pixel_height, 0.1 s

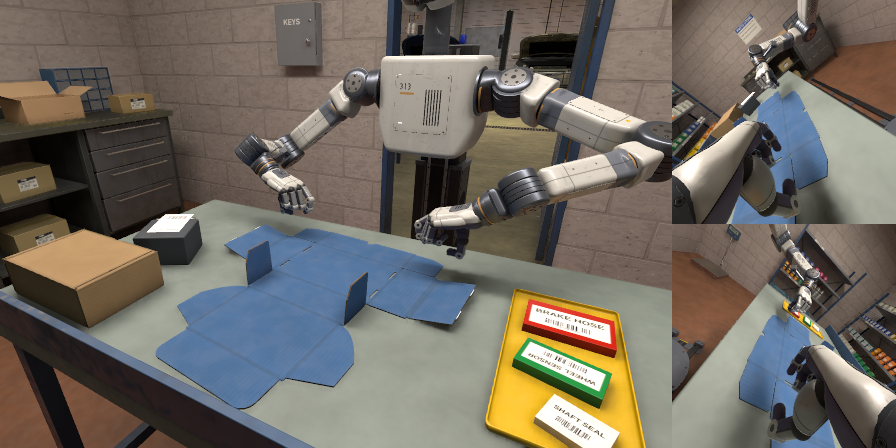R -105 391 965, 20 97 -17, 76 -26 -60, 28, tips 16 17 106, 16 77 107, 6 44 74, -10 40 67, -22 39 60. L 214 392 755, -23 97 12, 85 26 -46, 27, tips 16 -18 107, 16 -76 107, 6 -44 74, -10 -40 66, -21 -39 59. Base. Camera 450, 0 40 92, 100 1 0

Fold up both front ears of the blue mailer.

R301219044500500499501t500500500i500500500m500500499r500500500l500500500 L432253043501500500499t500500500i500500500m500500500r500500501l500500500 B500500500
